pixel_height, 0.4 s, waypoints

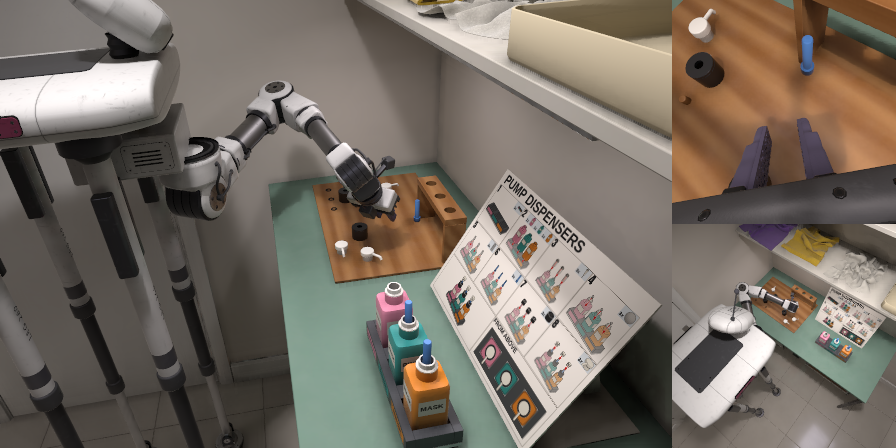R 84 638 1092, 34 78 52, 84 0 -54, 28. Base. Camera 703, -3 52 86, 100 6 0

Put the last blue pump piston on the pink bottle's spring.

R404212061550494470500 B500500500
